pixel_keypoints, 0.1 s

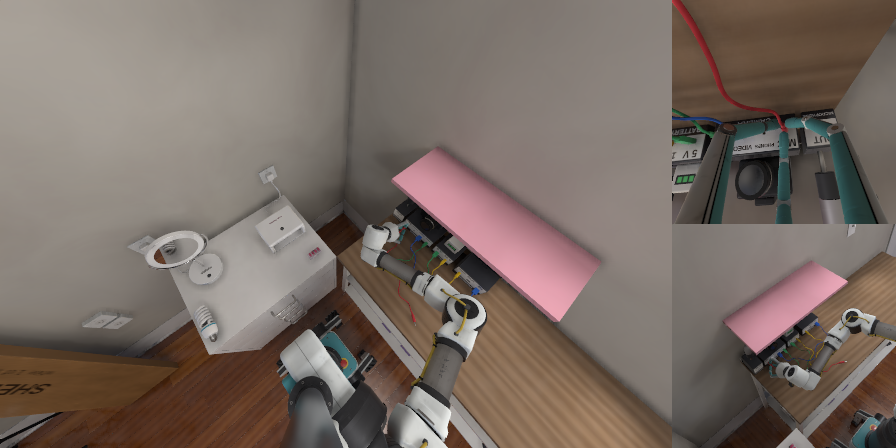R 320 20 1070, 60 -9 80, -16 -99 1, 10, tips 0 -11 201, 9 3 200, -11 6 200. Base. Camera 1759, 0 -47 -89

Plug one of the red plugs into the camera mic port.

R557509500566506500566502500t500506497i488502497m500500500 B500500500
